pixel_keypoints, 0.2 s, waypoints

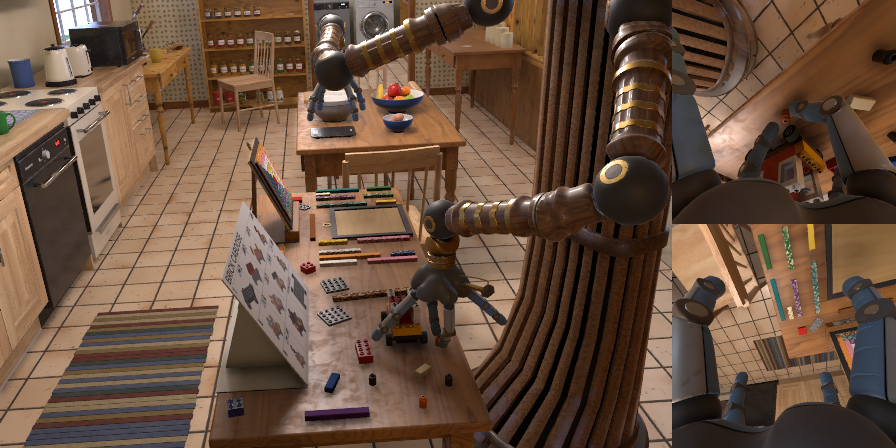R 4 -396 2262, 4 92 39, -83 25 -50, 195, tips 0 -110 179, 109 0 179, 0 109 179, -109 0 179. L 235 250 1456, 4 92 39, 15 38 -91, 29, tips 0 24 179, 146 0 158, 0 -24 179, -146 0 158. Base. Camera 1598, -4 -92 -39

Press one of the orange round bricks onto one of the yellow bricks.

R499279500t500500500i500500500m500500500r500500500 L603595500605675498598654502t500500500i500500499m500500500r500500500 B500500500
